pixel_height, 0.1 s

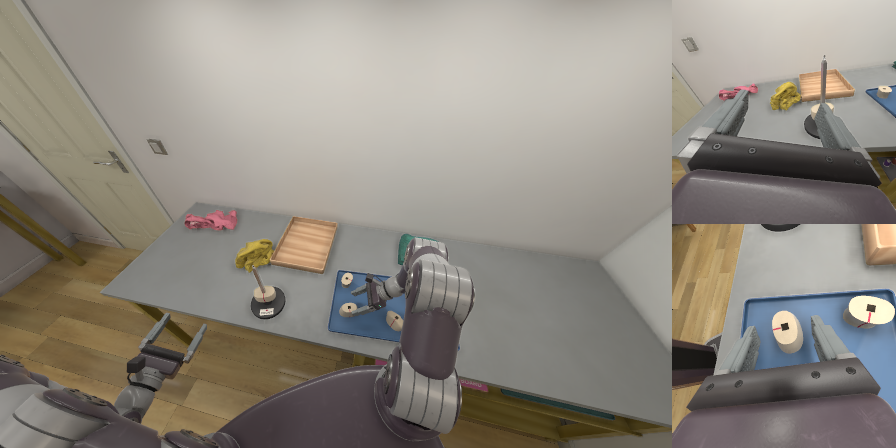R 79 842 433, -74 67 1, 1 0 100, 73. L -432 653 270, 13 7 99, 92 35 -15, 94. Base. Head -18 43. Camera 920, 0 69 72, 100 0 0

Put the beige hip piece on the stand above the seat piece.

R351305055500499500500 L184323267500500500500 B500500500
